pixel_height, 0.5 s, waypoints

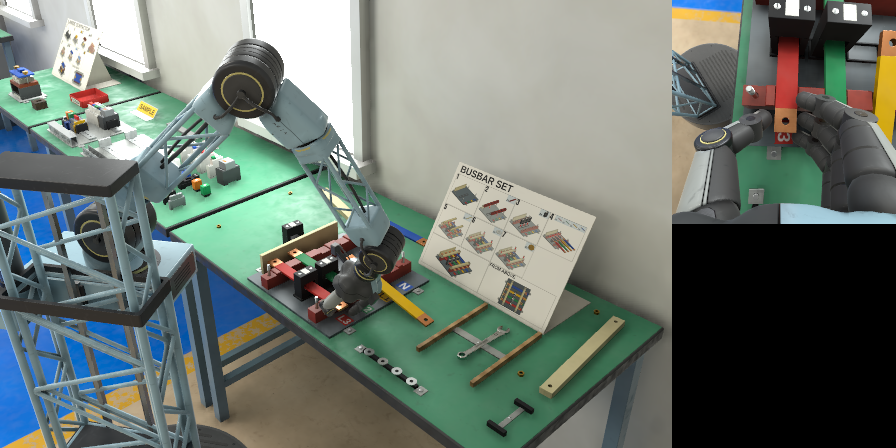R -29 1016 1391, -35 83 43, 76 -2 65, 35, tips 0 -29 176, 30 24 176, 0 29 179, -30 24 177. Base. Camera 1066, -2 49 87, 100 4 0

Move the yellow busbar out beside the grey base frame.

R342300067500500500499t500499500i500503502m500499499r500503501
